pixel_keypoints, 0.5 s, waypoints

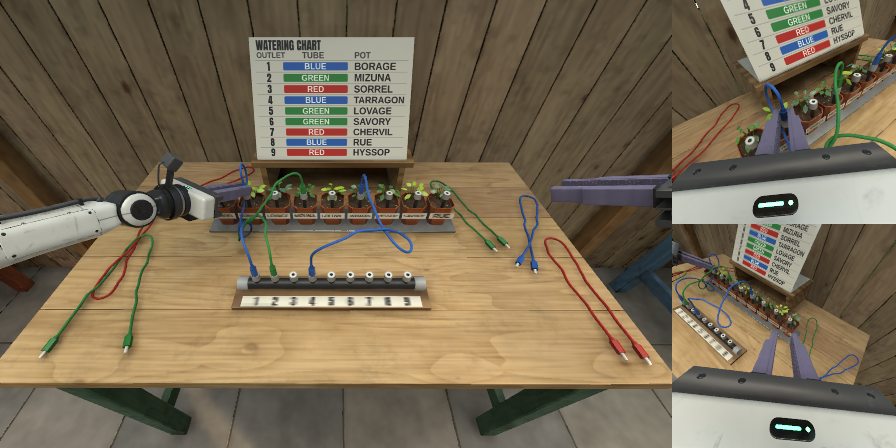R 380 -55 461, -45 -11 89, 84 -39 38, 24. L -236 -88 702, 45 -24 86, 86 36 -35, 13. Base. Head 0 45. Camera 575, 0 -70 -71

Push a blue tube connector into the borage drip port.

R836449505719456504734442504 L365458504409450507403446501 B499500500 E498500
